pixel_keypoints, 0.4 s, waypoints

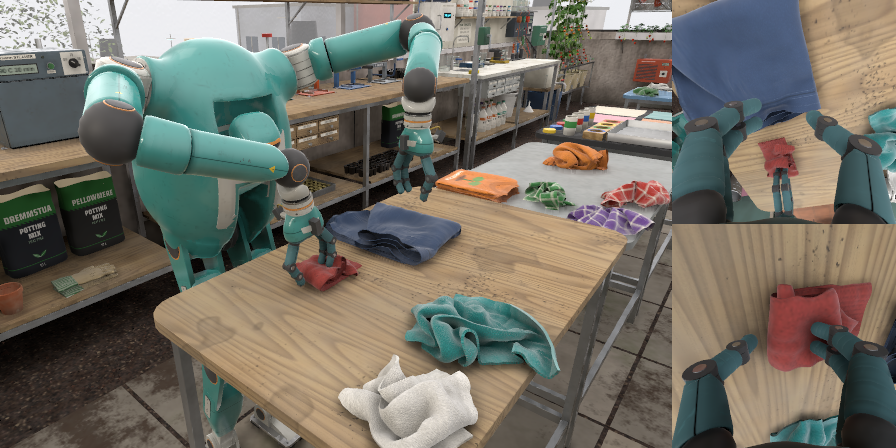R -48 94 1002, 15 84 52, 64 -49 59, 59, tips 0 -38 146, 12 37 147, -12 37 147. L 179 -77 1102, 1 92 39, 52 33 -79, 49, tips 0 34 146, 12 -33 147, -12 -32 147. Base. Camera 1317, -1 -92 -39

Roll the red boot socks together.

R468499510463588504490557509t500500500i500500500m500500500 L579372500587456497566441502t500500500i500500500m500500500 B500500500
